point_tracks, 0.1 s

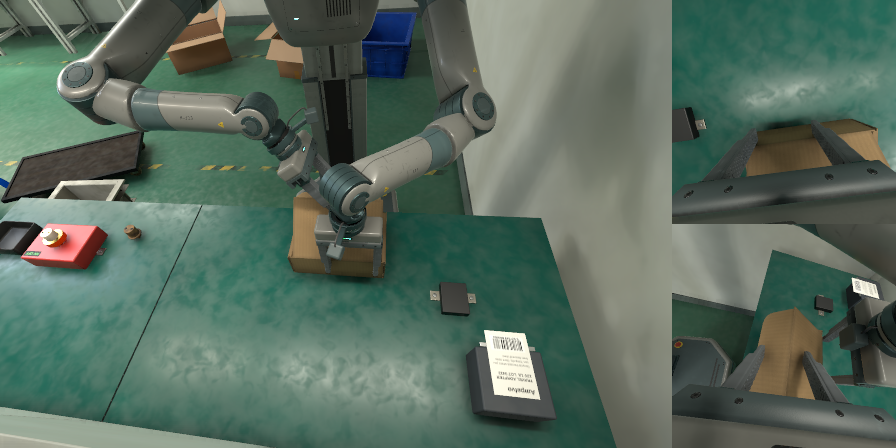R 9 -59 727, 62 57 53, -12 74 -66, 70. L 37 102 716, 8 62 78, -99 -4 13, 99. Base. Camera 1521, -8 -58 -81
0: (304.6, 163.9, 0.663)
1: (340.7, 185.6, 0.757)
2: (336.5, 211.7, 0.697)
10: (348.4, 236.8, 0.622)
11: (325.6, 265.1, 0.724)
12: (376.3, 268.4, 0.708)
base: (0.000, 0.000, 0.000)

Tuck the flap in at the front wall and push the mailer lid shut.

0: (307.1, 162.7, 0.685)
1: (341.4, 190.9, 0.769)
2: (337.2, 210.6, 0.703)
10: (348.4, 236.7, 0.623)
11: (325.6, 265.0, 0.725)
12: (376.3, 268.2, 0.709)
